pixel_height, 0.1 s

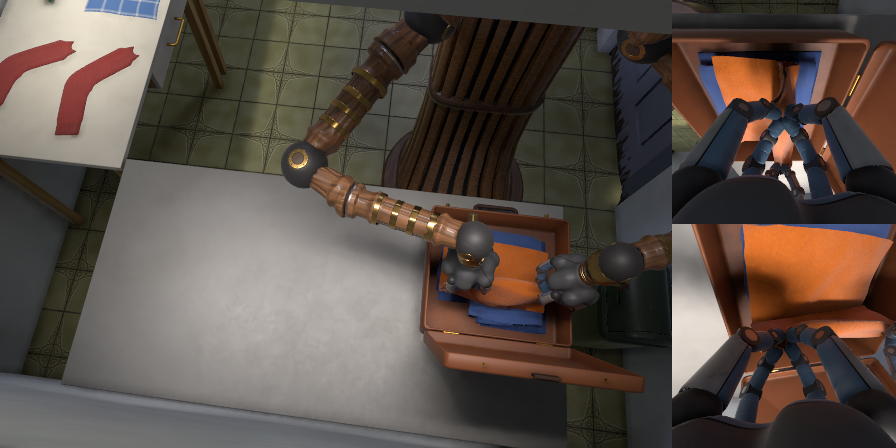R 314 1310 318, 17 98 -4, 59 -13 -79, 5, tips 0 -11 179, 15 3 179, -1 14 177, -19 3 174. L 510 1309 284, -17 99 1, 60 11 -79, 5, tips 0 14 175, 15 -2 175, -2 -10 174, -6 2 170. Base. Camera 1477, -2 94 34, 100 2 0

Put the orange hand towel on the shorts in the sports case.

R467272158498500500495t500524484i465497475m500471479r522497486 L545284159498500500495t500484490i474502483m502522485r516498489 B500500500
